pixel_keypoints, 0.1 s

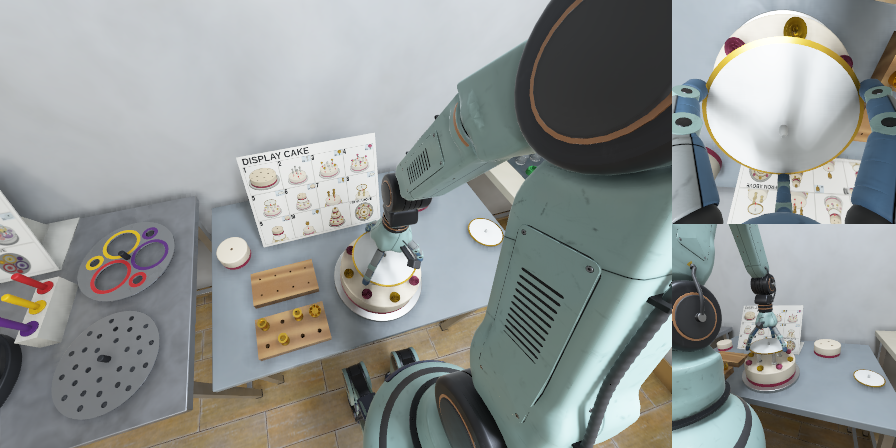R 128 83 672, 0 58 82, -99 -9 6, 142, tips 0 -91 141, 79 45 141, -78 44 142. Base. Camera 746, 0 -57 -82

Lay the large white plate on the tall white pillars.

R555510507t498512505i483493506m522488508 B500500500
